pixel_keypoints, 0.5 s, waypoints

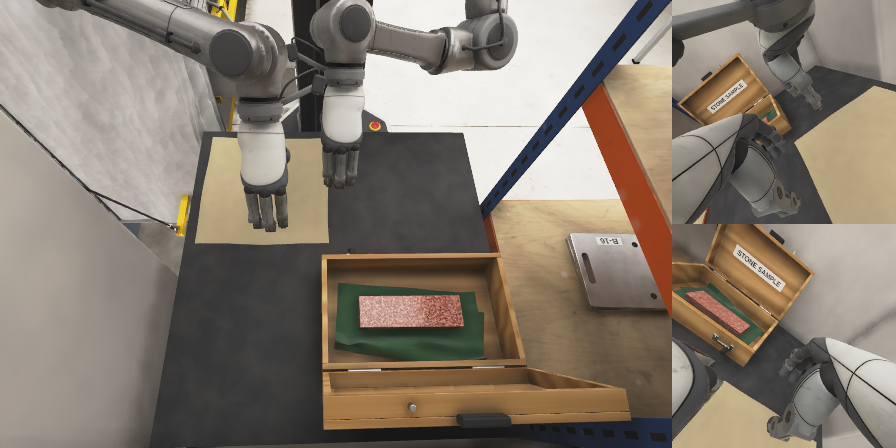R -98 -37 635, -4 48 88, 2 88 -48, 59, tips 12 13 134, 25 89 136, 6 89 136, -11 89 131. L -6 -112 701, -3 48 87, -2 -87 48, 59, tips 12 -13 134, 25 -89 135, 6 -89 135, -11 -89 131. Base. Camera 1473, 3 -45 -89

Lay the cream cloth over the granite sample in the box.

R371344567391389555386443560t500500500i500500500m500500500 L471372588473407574472455580t500500499i500499500m500500500r500500500 B500500500
